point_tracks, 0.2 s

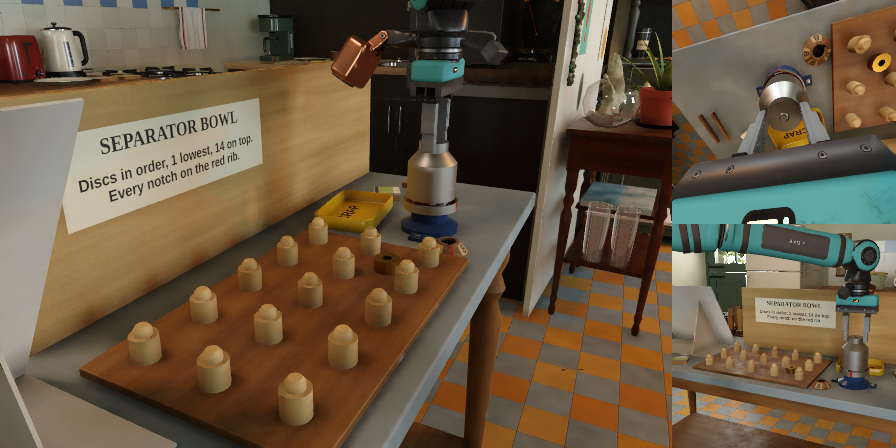R 151 -127 805, 0 94 35, -47 31 -82, 44. Camera 306, -1 -94 -35
0: (438.5, 58.7, 0.763)
1: (439.7, 136.6, 0.831)
2: (426.5, 144.3, 0.779)

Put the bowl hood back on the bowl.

0: (437.6, 64.1, 0.765)
1: (437.9, 141.9, 0.830)
2: (426.8, 148.6, 0.785)
